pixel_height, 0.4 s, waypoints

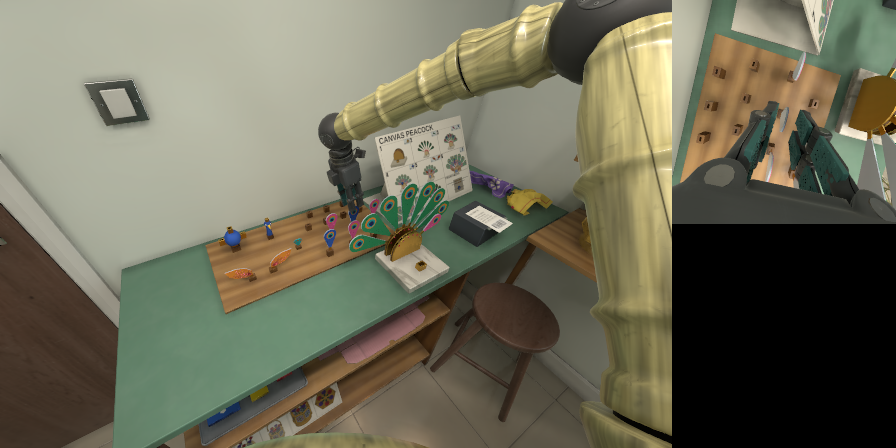R 49 465 689, 22 97 13, 50 0 -87, 26. Base. Head 0 39. Camera 597, 0 63 78, 100 0 0

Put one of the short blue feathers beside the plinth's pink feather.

R351205112500500500500 B500500500
